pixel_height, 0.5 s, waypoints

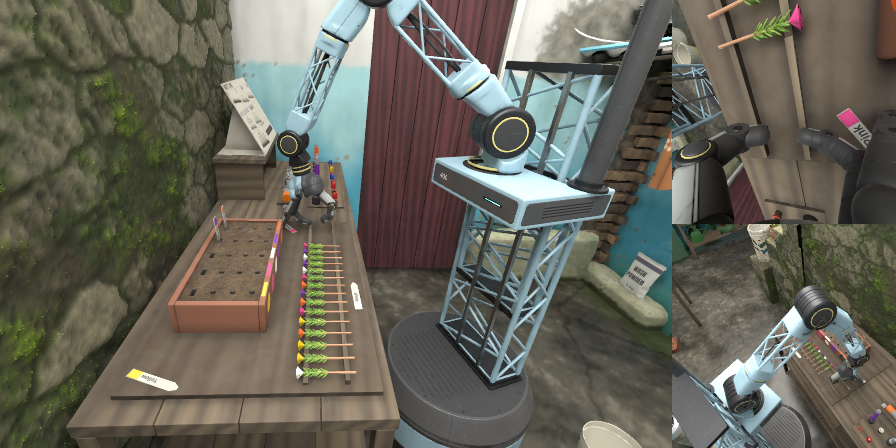R -44 505 1024, 27 96 -5, -94 28 19, 33, tips 0 -29 158, 30 122 159, 0 27 160, -30 127 154. Camera 553, 2 44 90, 100 -4 0

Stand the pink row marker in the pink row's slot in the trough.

R312226048499540499500t500500500i500507493m500500500r500497502
